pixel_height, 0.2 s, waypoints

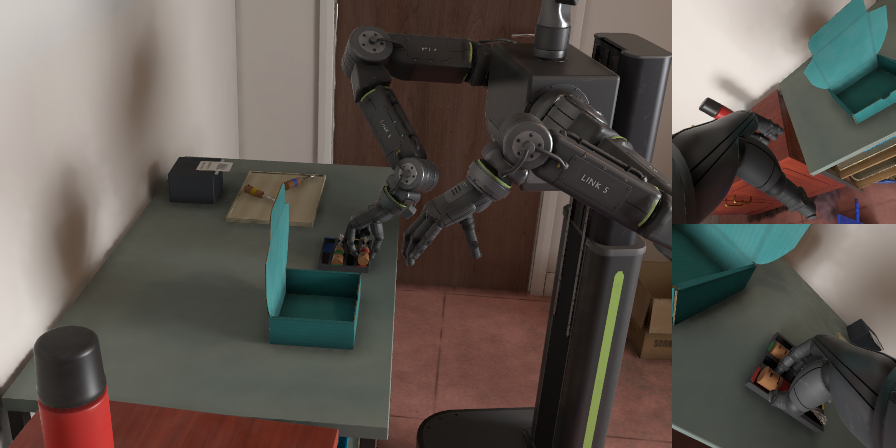R 75 757 1509, 0 100 1, -99 0 16, 16, tips 13 25 104, 20 53 106, 5 54 105, -9 36 47, -18 35 43. L 167 533 1068, 0 100 0, 100 0 8, 81, tips 13 10 103, 18 -89 104, 3 -90 105, -11 -90 102, -24 -88 86. Base. Camera 787, 1 42 91, 100 -2 0

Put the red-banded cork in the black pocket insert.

R363254028499499501486t501507498i500495499m501497499r501499501l501499501 L441252254 B500500500
